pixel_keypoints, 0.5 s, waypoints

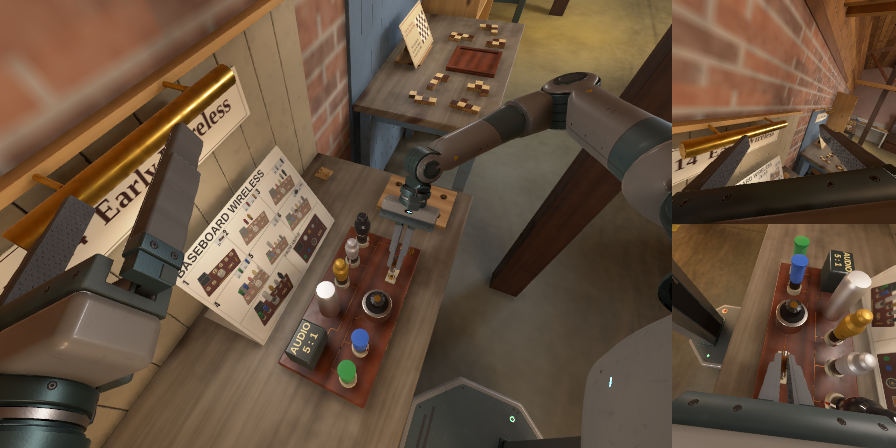R 152 99 803, -16 89 42, -90 -31 30, 11. L -181 -37 270, -12 -75 65, 87 -39 -29, 128. Base. Camera 800, -7 -59 -81

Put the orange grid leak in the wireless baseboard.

R568503502560563520553559516 L231628499 B500500500
